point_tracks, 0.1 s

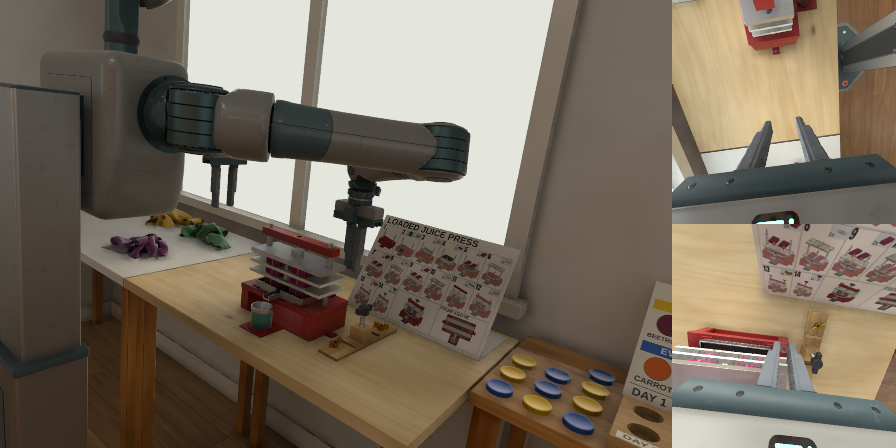R 42 109 1234, -11 97 22, 76 23 -61, 15. L -342 -64 1403, -11 97 22, -63 10 -77, 44. Base. Camera 542, 11 -97 -22
0: (356.5, 220.0, 1.207)
1: (345.8, 262.0, 1.244)
2: (356.1, 265.7, 1.223)
10: (224.2, 162.1, 1.376)
11: (213.0, 202.5, 1.378)
12: (230.3, 201.0, 1.428)
base: (0.000, 0.000, 0.000)

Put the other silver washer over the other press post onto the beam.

0: (337.7, 200.7, 1.218)
1: (329.5, 243.6, 1.250)
2: (335.2, 245.5, 1.238)
10: (224.1, 162.2, 1.376)
11: (212.9, 202.6, 1.378)
12: (230.2, 201.1, 1.427)
